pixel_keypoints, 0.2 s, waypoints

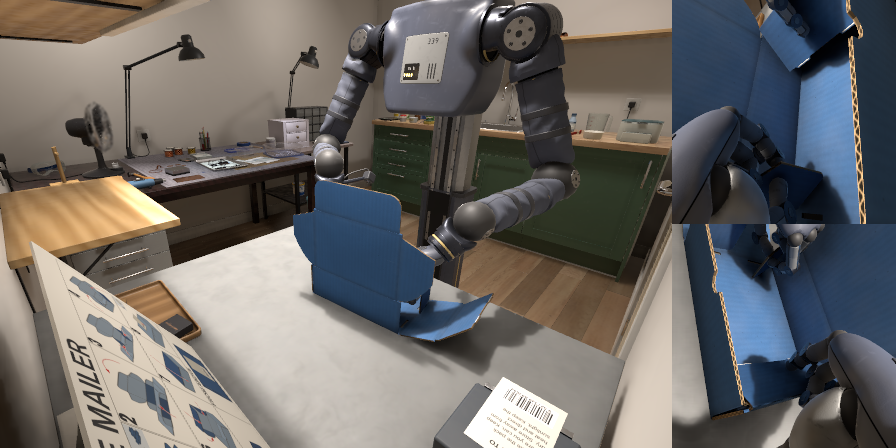R 3 73 812, -6 91 41, 16 41 -90, 59, tips 15 -4 125, 16 98 126, 6 43 74, -10 40 66, -21 39 59. L 117 162 664, -20 97 9, 97 21 -12, 0, tips 15 -39 102, 19 -54 109, 6 -46 60, -10 -43 56, -22 -42 50. Base. Camera 440, 0 -92 -39

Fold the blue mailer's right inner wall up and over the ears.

R497482493491541487501560502t500508500i500494501m500501499r500500500l500500499 L569544503561632508552629508t505483492i504520484m500501503r500502500l500500500 B500500500
